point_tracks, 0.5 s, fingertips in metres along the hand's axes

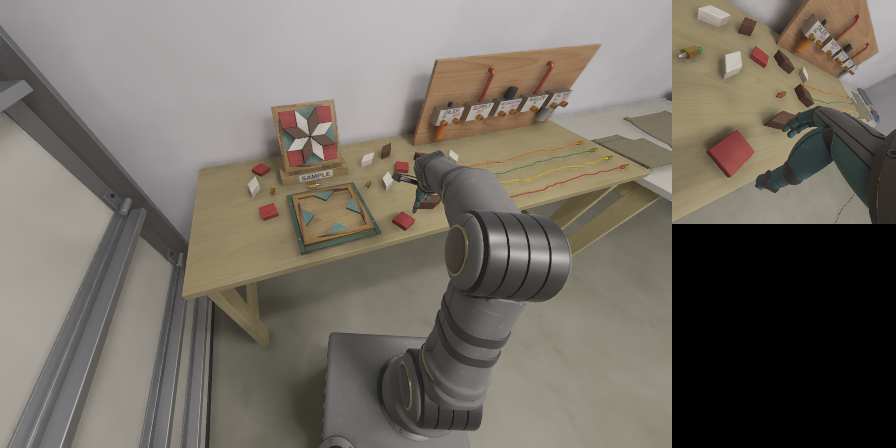R 265 -66 705, -2 68 74, 60 -58 55, 68, tips 13 -1 104, 18 80 105, 3 80 105. Base. Camera 1459, 0 -65 -76
0: (432.1, 169.6, 0.617)
1: (413.4, 209.7, 0.681)
2: (424.4, 195.0, 0.729)
3 thumb: (0.013, -0.001, 0.104)
4 index: (0.018, 0.080, 0.105)
5 middle: (0.003, 0.080, 0.105)
base: (0.000, 0.000, 0.000)

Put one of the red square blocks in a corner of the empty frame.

0: (415.5, 181.5, 0.665)
1: (398.1, 216.3, 0.736)
2: (413.0, 203.2, 0.776)
4 index: (0.018, 0.079, 0.105)
